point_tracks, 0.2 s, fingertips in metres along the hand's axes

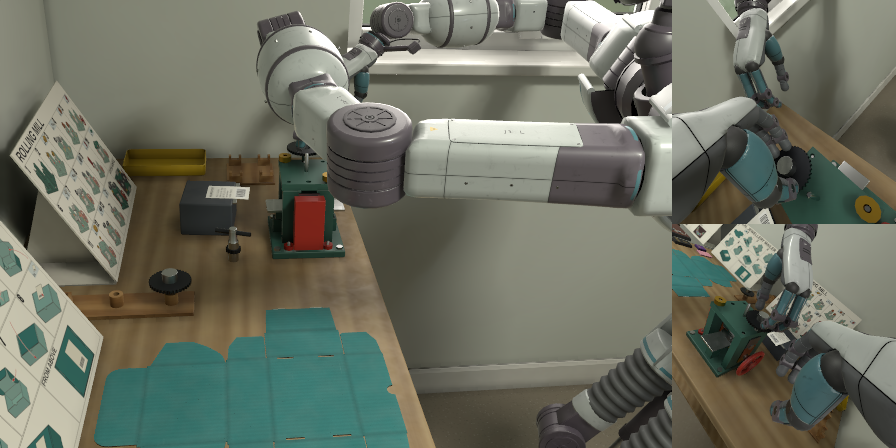R 6 -245 1666, -17 91 39, -82 9 -57, 37, tips 21 29 153, 33 87 154, 9 86 154. L -66 -182 1520, -6 91 41, -19 39 -90, 43, tips 21 -26 153, 34 -90 154, 9 -90 154. Base. Camera 758, 5 -88 -47
0: (346.9, 64.6, 1.620)
1: (347.9, 116.3, 1.682)
2: (327.5, 116.5, 1.650)
3 thumb: (0.021, 0.029, 0.153)
4 index: (0.033, 0.087, 0.154)
5 middle: (0.009, 0.086, 0.154)
10: (306.0, 79.3, 1.471)
11: (300.2, 140.5, 1.492)
12: (307.1, 131.9, 1.548)
13 thumb: (0.021, -0.026, 0.153)
14 index: (0.034, -0.090, 0.154)
15 middle: (0.009, -0.090, 0.154)
base: (0.000, 0.000, 0.000)

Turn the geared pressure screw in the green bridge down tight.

0: (347.0, 64.8, 1.621)
1: (348.0, 116.4, 1.683)
2: (327.6, 116.6, 1.651)
4 index: (0.034, 0.087, 0.154)
10: (304.6, 79.5, 1.470)
11: (305.0, 140.9, 1.493)
12: (302.0, 131.4, 1.549)
15 middle: (0.009, -0.089, 0.154)
